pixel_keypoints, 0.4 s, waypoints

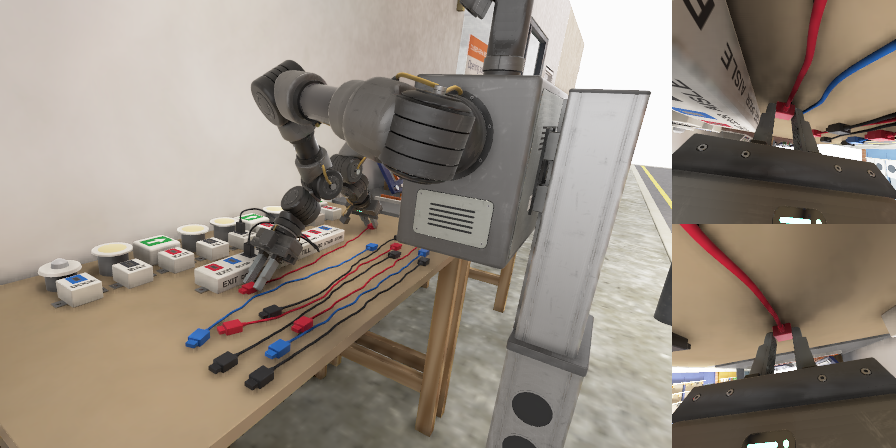R 122 -3 1368, 32 55 77, -84 -21 50, 23. L -180 129 866, -47 83 -32, 79 23 -57, 23. Base. Camera 400, 7 -96 -28

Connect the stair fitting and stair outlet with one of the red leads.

R525401468530451453524449445 L435420493425497547419494530 B500500500
